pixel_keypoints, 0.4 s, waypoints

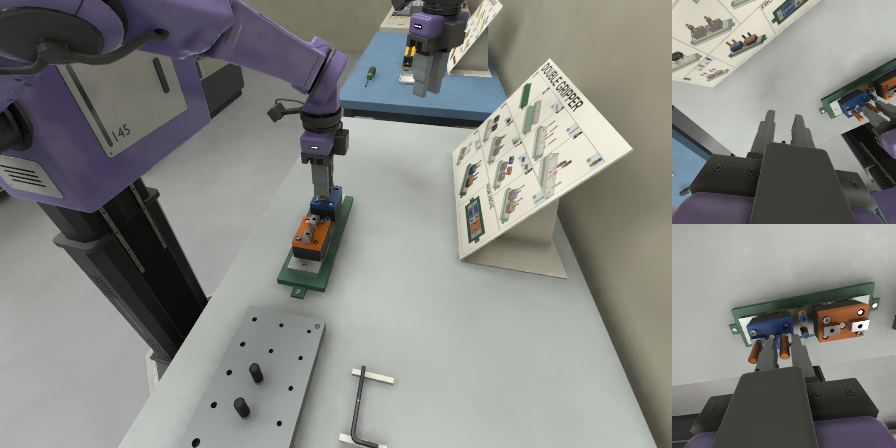R -24 -78 614, 0 73 68, -23 66 -71, 23. L 178 -267 610, 1 74 68, -84 37 -39, 26. Base. Camera 471, 0 -73 -68

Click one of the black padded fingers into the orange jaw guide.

R484332459488415465483433463 L603187500 B500500500
